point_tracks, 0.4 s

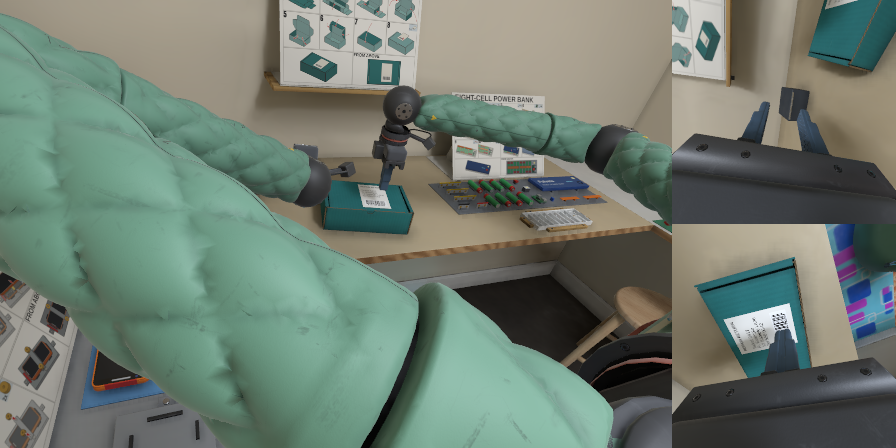R 124 -101 1027, -13 82 56, 8 57 -82, 0. L -76 -124 882, -12 -25 96, -10 97 24, 40. Base. Camera 600, 13 -82 -56
0: (392.7, 140.6, 0.960)
1: (382.1, 182.0, 1.035)
2: (383.5, 185.8, 1.019)
10: (303.1, 174.0, 0.767)
11: (299.7, 180.4, 0.889)
12: (301.8, 153.4, 0.875)
base: (0.000, 0.000, 0.000)

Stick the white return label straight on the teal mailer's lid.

0: (429.0, 122.5, 0.948)
1: (413.8, 162.3, 1.040)
2: (419.6, 173.0, 0.991)
10: (303.7, 173.7, 0.766)
11: (300.2, 180.1, 0.888)
12: (302.4, 153.1, 0.874)
